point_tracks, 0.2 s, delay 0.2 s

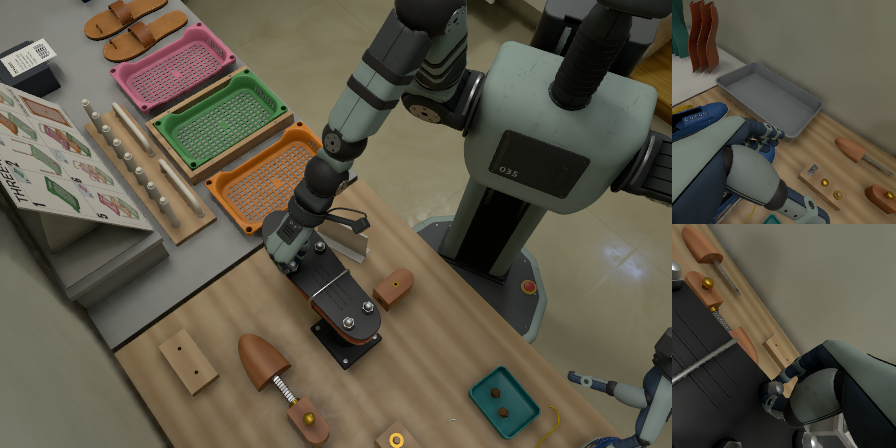R -79 73 992, -2 47 88, -72 60 -34, 5, tips 13 26 104, 14 51 106, 6 37 53, -8 36 47. L 315 245 707, -78 20 59, -13 -98 15, 81, tips 13 10 103, 18 -89 104, 3 -89 105, -11 -90 102. Base. Camera 1093, 0 -48 -88
0: (286.9, 233.2, 0.886)
1: (295.9, 259.6, 0.996)
2: (285.4, 268.5, 0.988)
3: (0.013, 0.026, 0.104)
4: (0.014, 0.051, 0.106)
5: (0.006, 0.037, 0.053)
6: (-0.008, 0.036, 0.047)
10: (692.5, 416.7, 0.636)
11: (574.8, 375.6, 0.715)
12: (590.8, 457.4, 0.699)
13: (0.013, 0.010, 0.103)
14: (0.018, -0.089, 0.104)
15: (0.003, -0.089, 0.105)
16: (-0.011, -0.090, 0.102)
base: (0.000, 0.000, 0.000)

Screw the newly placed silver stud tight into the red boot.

0: (286.9, 233.7, 0.886)
1: (296.6, 259.6, 0.997)
2: (285.2, 268.9, 0.988)
3: (0.014, 0.026, 0.104)
4: (0.013, 0.053, 0.106)
5: (0.006, 0.038, 0.053)
6: (-0.008, 0.035, 0.048)
10: (691.6, 415.8, 0.636)
11: (574.1, 374.9, 0.715)
12: (590.1, 456.6, 0.699)
base: (0.000, 0.000, 0.001)
